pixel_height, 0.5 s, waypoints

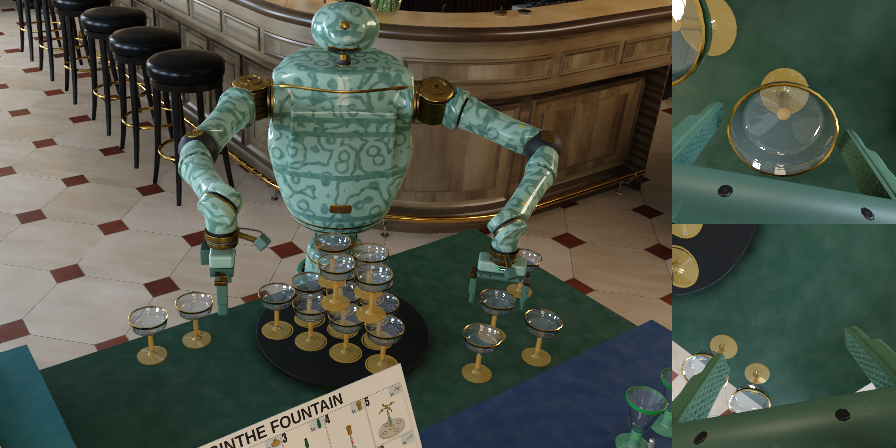R -206 881 1326, 0 100 0, 7 0 -100, 110. L 428 1030 1547, 2 100 2, -97 1 22, 110. Base. Camera 1136, 1 47 88, 100 -3 0

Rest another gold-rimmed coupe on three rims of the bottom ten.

R224292255 L496300106500500500474 B500500500
